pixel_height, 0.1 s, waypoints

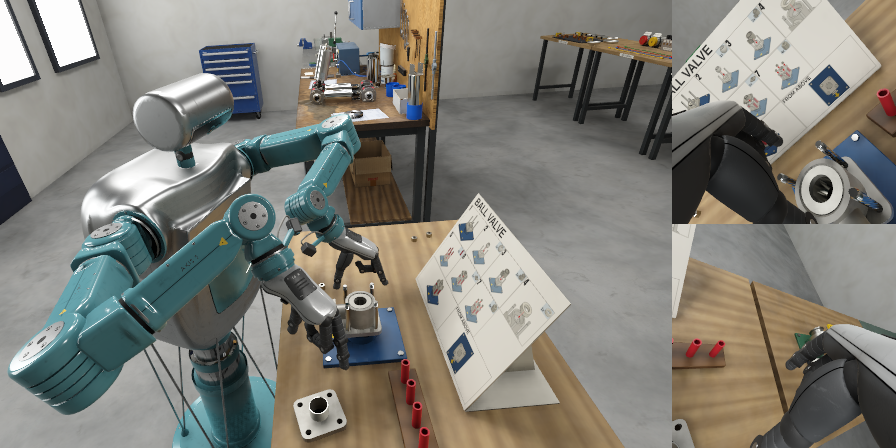R -54 481 452, 0 100 0, 75 0 -67, 68, tips 15 -11 123, 15 101 125, 6 43 74. L 26 574 719, 1 100 0, -100 1 -6, 65, tips 15 8 124, 15 -100 126, 6 -44 74. Base. Camera 740, -3 51 86, 100 5 0

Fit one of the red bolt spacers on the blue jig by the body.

R353336229500500500478t500515501i500483501m500500500 L374266160500499501479t500483500i500510500m500500500 B500501500
